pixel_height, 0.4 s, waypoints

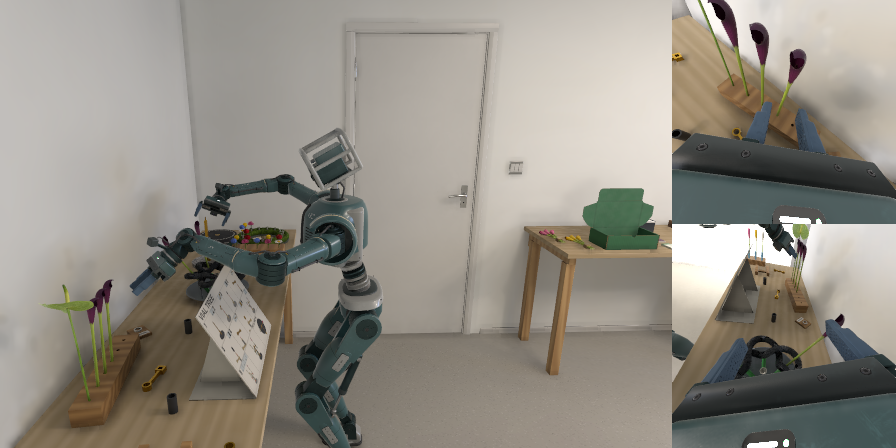R -544 507 1856, -7 34 -94, -93 -37 -7, 110. L -603 557 1237, -68 59 -43, -55 -3 84, 34. Base. Camera 837, 0 28 96, 100 0 0

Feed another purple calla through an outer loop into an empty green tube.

R209217329 L132291271500501500500 B500500500
